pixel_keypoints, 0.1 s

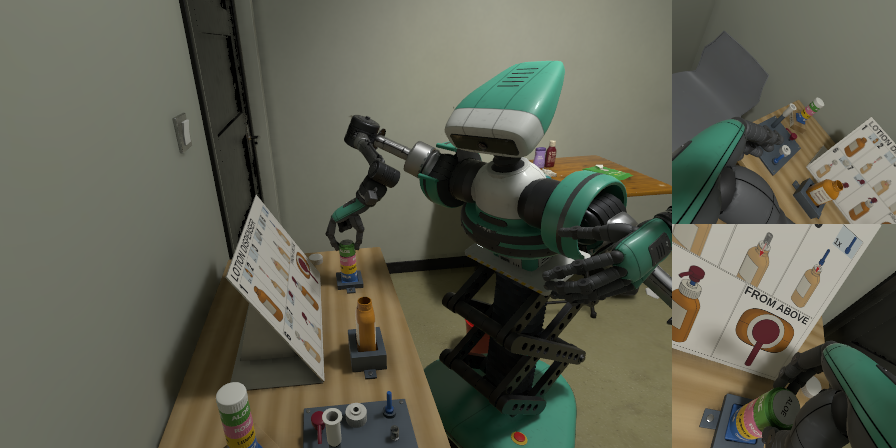R 29 57 1099, 7 92 39, -97 -3 24, 36, tips 15 21 124, 24 71 125, 6 73 125, -10 43 56, -22 42 51. L 343 46 620, -71 12 69, 53 -56 64, 96, tips 15 12 123, 21 -106 124, 4 -106 125, -13 -107 122, -28 -104 102. Base. Camera 623, -6 -91 -41

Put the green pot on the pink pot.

R507468499515532495504526506t502519496i499491498m500491498r500500500l501500501 L819534500 B500500500
